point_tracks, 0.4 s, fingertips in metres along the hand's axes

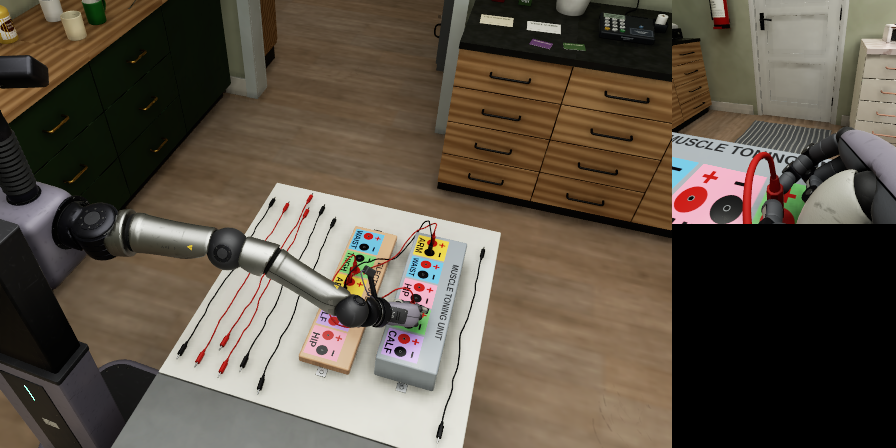R 183 191 1367, 32 -2 95, 92 25 -31, 3, tips 15 27 92, 16 47 92, 5 38 52, -8 37 47. Base. Camera 1185, 1 -72 -69
0: (401.9, 313.2, 1.254)
1: (408.3, 303.1, 1.371)
2: (417.6, 305.9, 1.364)
3 thumb: (0.015, 0.027, 0.092)
4 index: (0.016, 0.047, 0.092)
5 middle: (0.005, 0.038, 0.052)
6 ring: (-0.008, 0.037, 0.047)
base: (0.000, 0.000, 0.000)

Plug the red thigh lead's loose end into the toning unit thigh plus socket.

0: (398.6, 314.3, 1.262)
1: (409.0, 305.5, 1.376)
2: (417.1, 307.4, 1.369)
3 thumb: (0.016, 0.047, 0.080)
4 index: (0.019, 0.030, 0.079)
6 ring: (-0.008, 0.036, 0.047)
